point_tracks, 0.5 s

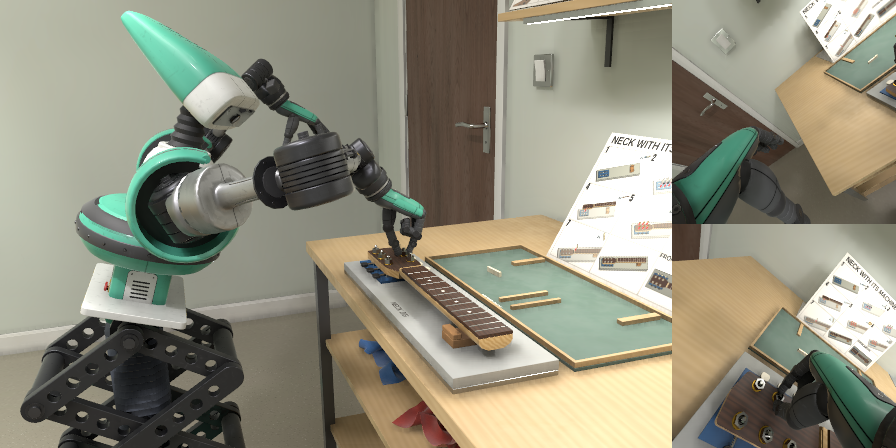R 138 50 1267, 4 97 26, 97 -10 22, 2, tips 14 34 124, 16 58 125, 7 45 63, -10 42 56, -22 41 51. L -73 -173 1542, 5 97 25, -96 11 -24, 96, tips 15 12 123, 21 -106 124, 4 -106 125, -13 -107 122, -28 -104 102. Base. Camera 432, -5 -97 -25
0: (402.3, 189.7, 1.236)
1: (397.9, 248.3, 1.264)
2: (408.3, 247.1, 1.269)
3: (0.014, 0.034, 0.124)
4: (0.016, 0.058, 0.125)
5: (0.007, 0.045, 0.063)
6: (-0.010, 0.042, 0.056)
7: (-0.022, 0.041, 0.051)
10: (302.4, 103.4, 1.512)
11: (282.1, 154.6, 1.528)
12: (328.0, 150.8, 1.556)
13: (0.015, 0.012, 0.123)
14: (0.021, -0.106, 0.124)
15: (0.004, -0.106, 0.125)
16: (-0.013, -0.107, 0.122)
17: (-0.028, -0.104, 0.102)
base: (0.000, 0.000, 0.000)

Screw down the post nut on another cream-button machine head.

0: (402.3, 189.9, 1.236)
1: (400.1, 247.0, 1.273)
2: (407.0, 249.0, 1.258)
3: (0.017, 0.048, 0.119)
4: (0.018, 0.044, 0.120)
6: (-0.010, 0.044, 0.055)
7: (-0.021, 0.041, 0.051)
10: (302.6, 103.5, 1.512)
11: (282.3, 154.7, 1.528)
12: (328.2, 150.9, 1.556)
